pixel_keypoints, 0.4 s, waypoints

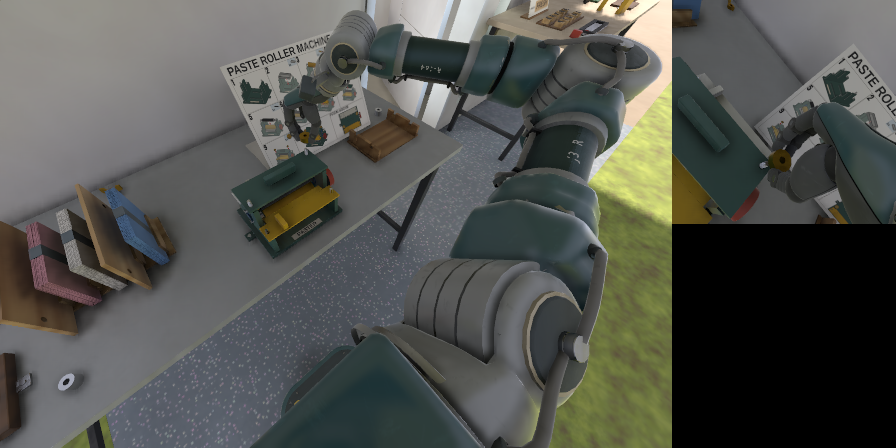R -74 -208 562, -1 55 84, -86 -43 28, 18, tips 15 28 124, 24 61 125, 6 62 125, -10 43 56, -22 42 51. Base. Head -39 57. Camera 547, 0 -55 -84

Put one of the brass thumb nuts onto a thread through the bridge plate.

R462293511473373512464368505t503525491i498487496m500488495r500499500l501499501 B501500500 E502500
